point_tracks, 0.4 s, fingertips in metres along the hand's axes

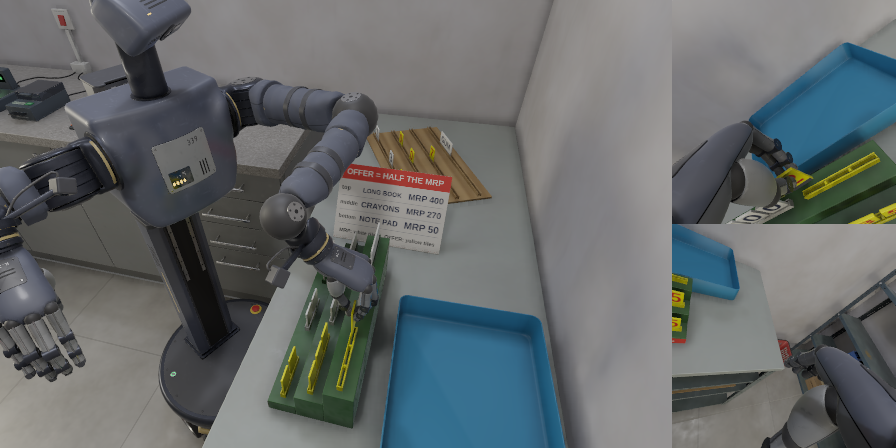R -386 154 573, 1 76 65, 61 51 -60, 96, tips 15 -12 123, 21 106 124, 4 106 125, -13 107 122, -28 104 102. L 31 155 720, 7 76 64, -98 -8 20, 0, tips 14 -40 125, 24 -54 125, 7 -54 126, -10 -43 56, -22 -42 51. Base. Camera 1641, -1 -76 -66
0: (18.7, 274.6, 0.495)
1: (55.3, 305.6, 0.608)
2: (72.3, 360.5, 0.538)
3 thumb: (0.015, -0.012, 0.123)
4 index: (0.021, 0.106, 0.124)
5 middle: (0.004, 0.106, 0.125)
6 ring: (-0.013, 0.107, 0.122)
7 little: (-0.028, 0.104, 0.102)
10: (349.1, 262.7, 0.644)
11: (347.1, 309.1, 0.722)
12: (358.1, 310.5, 0.718)
13 thumb: (0.014, -0.040, 0.125)
14 index: (0.024, -0.054, 0.125)
15 middle: (0.007, -0.054, 0.126)
16 ring: (-0.010, -0.043, 0.056)
17 little: (-0.022, -0.042, 0.051)
base: (0.000, 0.000, 0.000)

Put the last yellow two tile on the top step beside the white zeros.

0: (19.6, 273.9, 0.495)
1: (55.9, 304.9, 0.608)
2: (73.0, 359.8, 0.539)
10: (348.8, 273.9, 0.659)
11: (346.8, 318.7, 0.737)
12: (357.7, 320.2, 0.733)
13 thumb: (0.015, -0.055, 0.120)
14 index: (0.022, -0.047, 0.122)
15 middle: (0.005, -0.046, 0.121)
17 little: (-0.021, -0.041, 0.051)
